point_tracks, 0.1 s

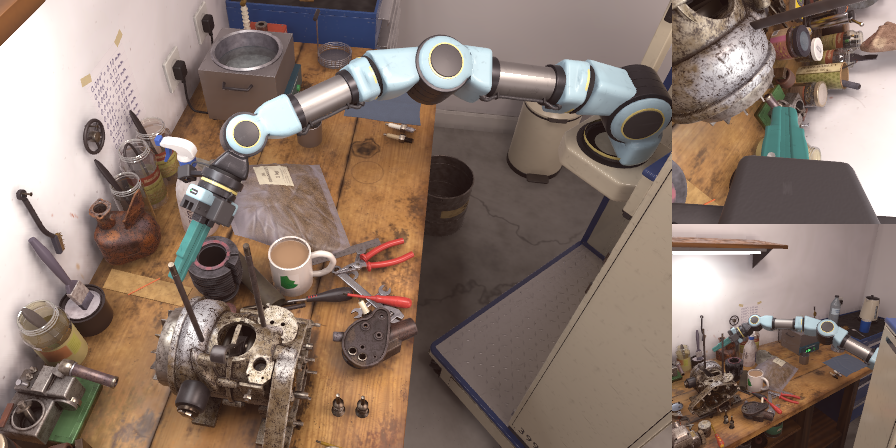R -251 78 888, -42 91 -6, -53 -30 -79, 0. Camera 944, -1 -64 -77
0: (209.7, 203.6, 0.895)
1: (181.9, 273.2, 0.896)
2: (172.4, 270.3, 0.880)

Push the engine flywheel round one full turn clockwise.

0: (206.7, 215.7, 0.892)
1: (176.4, 284.5, 0.893)
2: (166.0, 280.9, 0.879)
